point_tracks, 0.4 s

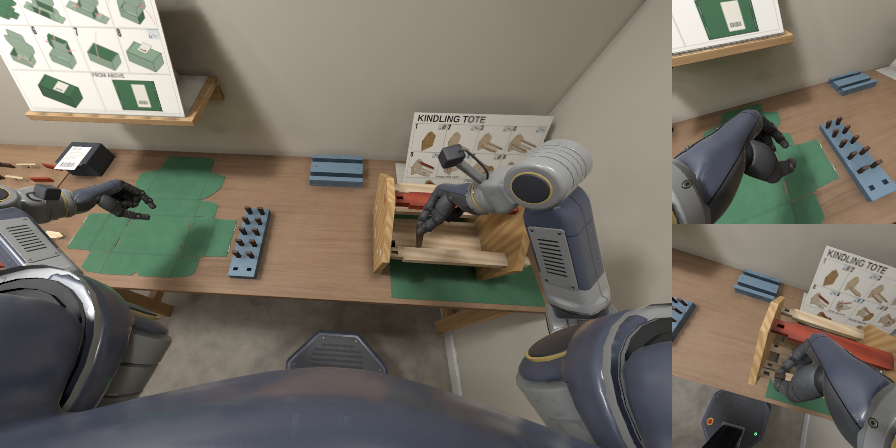R 181 5 515, -39 68 62, 16 -61 77, 0, tips 16 36 124, 17 54 126, 7 45 63, -10 43 56, -22 42 51. L -490 -35 634, 50 46 74, -6 87 -50, 9, tips 15 -30 125, 15 -63 126, 6 -44 75, -10 -40 66, -22 -39 60. Base. Head 4 60. Camera 1604, 0 -50 -87
0: (461.9, 180.2, 0.441)
1: (421.7, 228.1, 0.508)
2: (420.6, 222.2, 0.523)
3: (0.016, 0.036, 0.124)
4: (0.017, 0.054, 0.126)
5: (0.007, 0.045, 0.063)
6: (-0.010, 0.043, 0.056)
7: (-0.022, 0.042, 0.051)
10: (88.7, 182.6, 0.546)
11: (143.6, 214.0, 0.627)
12: (148.5, 204.8, 0.641)
13: (0.015, -0.030, 0.125)
14: (0.015, -0.063, 0.126)
15: (0.006, -0.044, 0.075)
16: (-0.010, -0.040, 0.066)
17: (-0.022, -0.039, 0.060)
base: (0.000, 0.000, 0.000)
head: (0.061, 1.048)

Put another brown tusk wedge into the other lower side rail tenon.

0: (522.2, 181.3, 0.432)
1: (471.0, 228.3, 0.500)
2: (469.1, 222.5, 0.515)
3: (0.017, 0.048, 0.120)
4: (0.018, 0.042, 0.122)
5: (0.007, 0.045, 0.062)
6: (-0.010, 0.042, 0.056)
10: (88.5, 182.5, 0.545)
11: (143.5, 214.0, 0.627)
12: (148.4, 204.8, 0.641)
14: (0.015, -0.064, 0.126)
15: (0.006, -0.043, 0.075)
16: (-0.010, -0.040, 0.067)
17: (-0.021, -0.039, 0.060)
head: (0.058, 1.047)
